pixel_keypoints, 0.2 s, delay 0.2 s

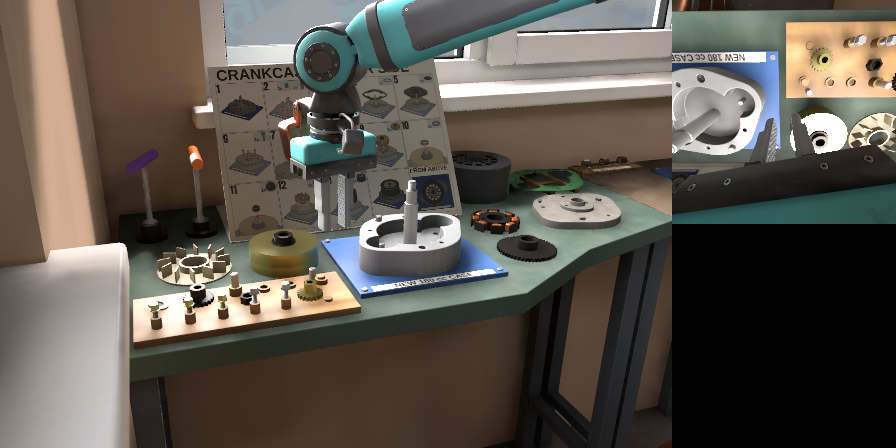R -2 -6 878, 1 93 37, -87 19 -46, 22. Base. Camera 396, -1 -93 -36

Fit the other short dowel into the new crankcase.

R474399464486519470464531460 B500500500
